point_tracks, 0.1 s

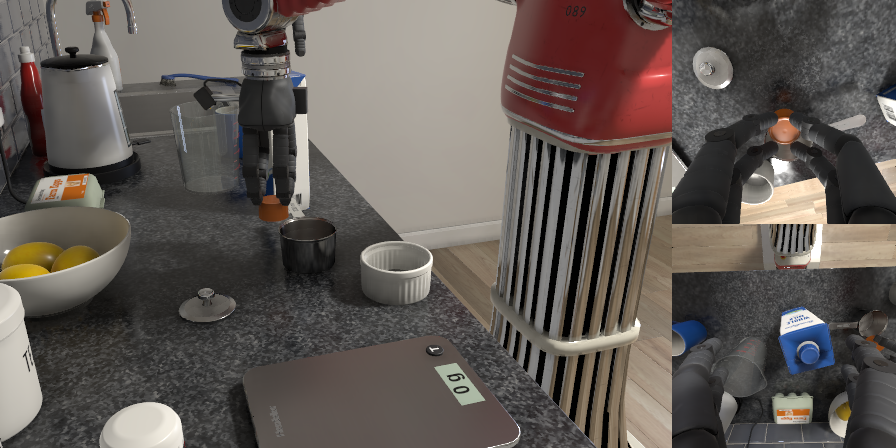R -91 -287 999, 2 92 40, 28 38 -88, 126, tips 18 -74 147, 18 74 147, -18 74 147, -18 -74 147. L -83 -44 832, 1 92 39, 7 -39 92, 11, tips 19 13 147, 18 -14 147, -18 -14 147, -18 16 147. Camera 397, -2 -92 -40
0: (272.9, -41.8, 0.951)
1: (268.6, 35.5, 1.063)
2: (287.1, 47.0, 0.934)
3: (0.018, -0.074, 0.147)
4: (0.018, 0.074, 0.147)
5: (-0.018, 0.074, 0.147)
6: (-0.018, -0.074, 0.147)
10: (267.0, 98.2, 0.785)
11: (273.6, 185.5, 0.846)
12: (269.8, 193.7, 0.817)
13: (0.019, 0.013, 0.147)
14: (0.018, -0.014, 0.147)
15: (-0.018, -0.014, 0.147)
16: (-0.018, 0.016, 0.147)

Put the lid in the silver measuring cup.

0: (273.0, -41.8, 0.951)
1: (268.6, 35.4, 1.063)
2: (287.1, 47.0, 0.934)
10: (292.5, 98.5, 0.788)
11: (297.4, 186.7, 0.844)
12: (295.5, 192.0, 0.826)
13: (0.019, 0.007, 0.144)
14: (0.018, -0.004, 0.143)
15: (-0.018, -0.003, 0.143)
16: (-0.018, 0.004, 0.143)
